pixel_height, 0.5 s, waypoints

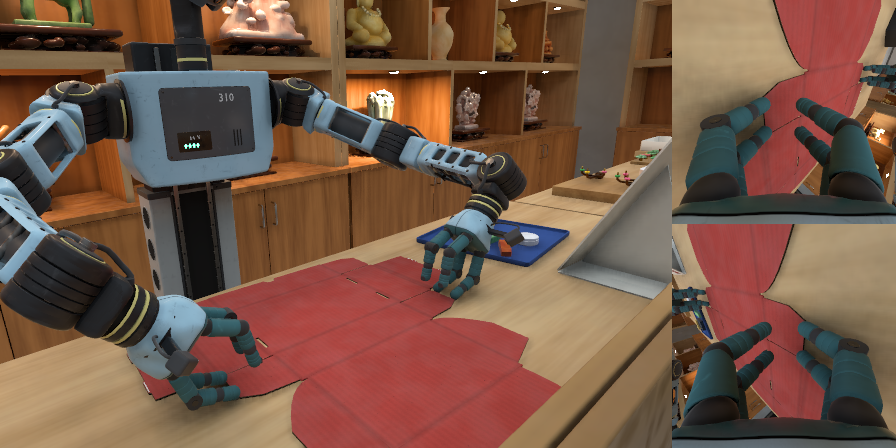R -134 312 469, 56 71 42, -57 70 -42, 26, tips 19 -20 131, 19 22 131, -19 22 131, -19 -20 131. L 167 313 695, -56 72 -42, -57 -70 -43, 26, tips 19 20 131, 19 -22 132, -19 -22 132, -19 20 131. Base. Camera 342, -1 28 96, 100 4 0

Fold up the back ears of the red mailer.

R250321079500500499496t500499500i500496500m500497500r500500500 L430257079500500499487t500500500i500503499m500504499r500500500 B500500500
